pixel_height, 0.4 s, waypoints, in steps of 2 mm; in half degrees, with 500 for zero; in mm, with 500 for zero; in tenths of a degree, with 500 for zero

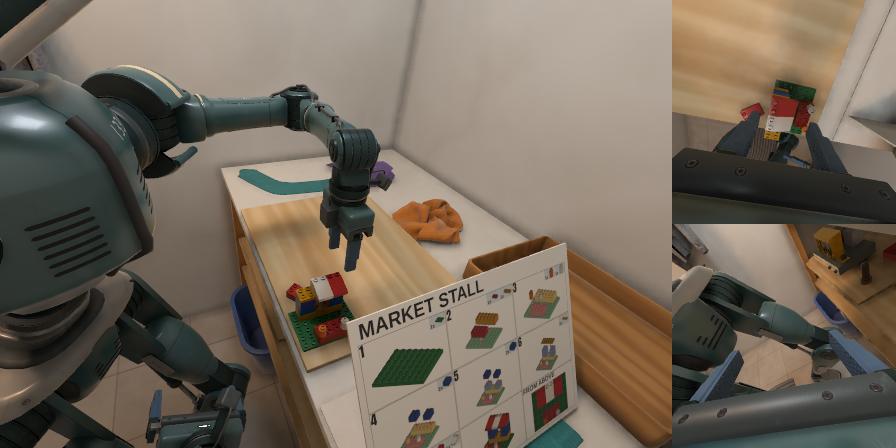R -199 580 282, -42 42 80, 89 35 28, 110. L 43 389 466, 0 100 -2, 42 -2 -91, 60. Base. Camera 1361, 5 57 82, 100 -8 0

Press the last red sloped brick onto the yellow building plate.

R195396390 L332249487500520496490 B499500500
